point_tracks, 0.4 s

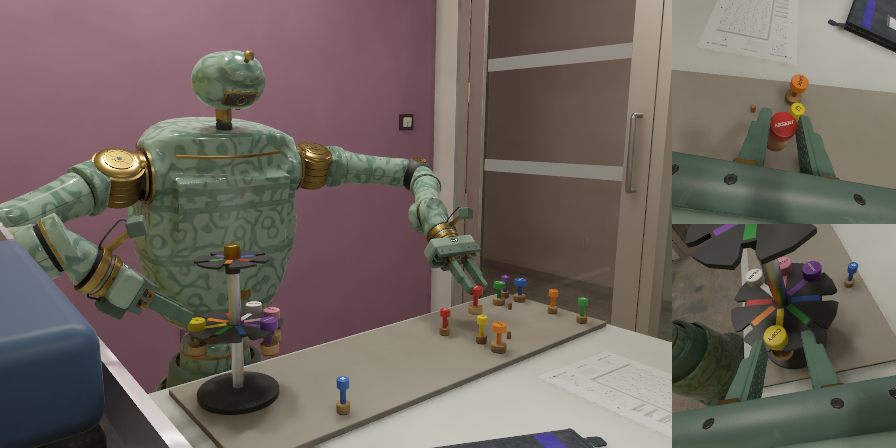R -241 135 864, 66 49 56, 57 15 -81, 36. L 291 128 1187, 37 71 -60, -89 9 -45, 27. Base. Camera 458, -1 -98 -18
0: (107.8, 276.4, 0.797)
1: (171.3, 306.0, 0.887)
2: (184.0, 316.2, 0.842)
10: (445.8, 242.4, 1.259)
11: (464.9, 285.4, 1.176)
12: (482.2, 282.4, 1.197)
base: (0.000, 0.000, 0.000)

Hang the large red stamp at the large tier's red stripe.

0: (100.1, 280.4, 0.740)
1: (174.3, 314.5, 0.820)
2: (182.1, 326.9, 0.770)
10: (419.1, 220.5, 1.210)
11: (434.2, 264.0, 1.127)
12: (453.0, 261.8, 1.144)
